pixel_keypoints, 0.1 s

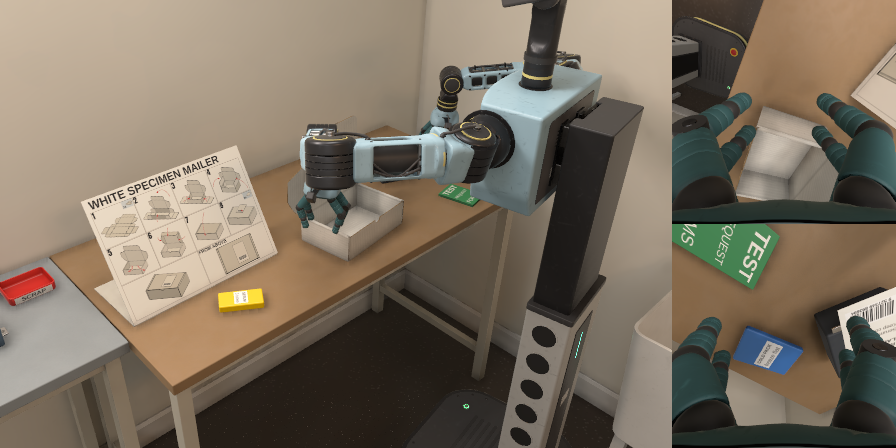R 317 -235 2012, -6 80 60, -100 -7 -1, 112, tips 19 -65 131, 19 66 131, -19 66 131, -19 -65 131. L -31 -5 1583, 0 84 54, -95 -17 27, 59, tips 18 38 131, 19 -38 131, -19 -37 131, -19 38 131. Base. Camera 991, 1 -85 -53

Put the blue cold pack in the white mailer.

R613328527628385520588376531t500500500i500501500m500500500r500500500 L485430499468492499502501498t500500500i500500500m500500500r500500500 B500500500
